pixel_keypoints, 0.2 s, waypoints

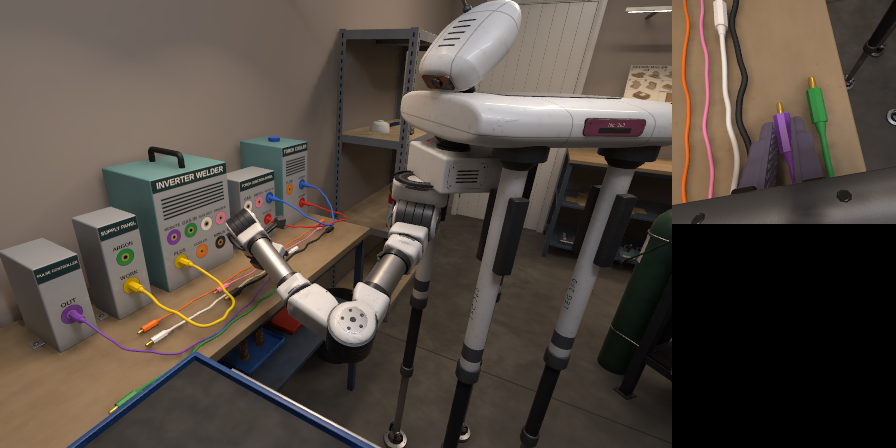R -165 127 1028, 24 55 80, 89 20 -41, 14. Base. Camera 558, 3 -92 -39

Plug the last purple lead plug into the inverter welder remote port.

R427527458438558462445560469 B500500500
